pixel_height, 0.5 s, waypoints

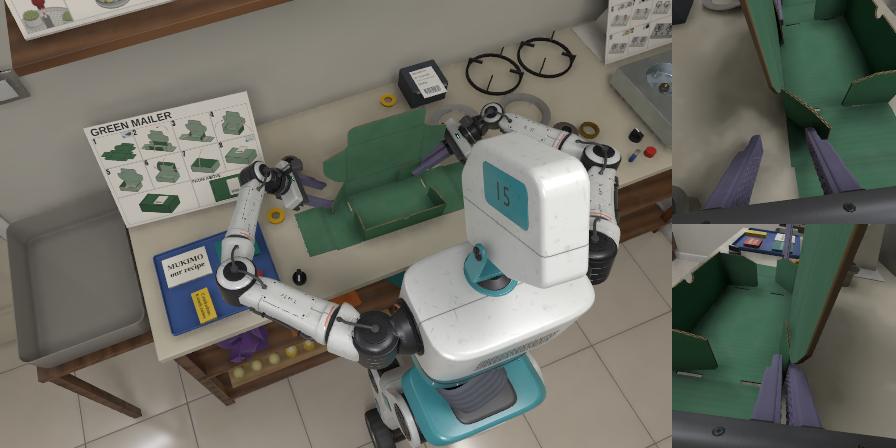R 205 1251 871, -79 53 -31, -36 0 93, 6. L -57 1246 784, 63 74 24, 36 1 -93, 56. Base. Camera 1280, -2 87 48, 100 2 0

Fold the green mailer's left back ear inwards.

R414169029500501500494 L343194030508500478497 B500500500
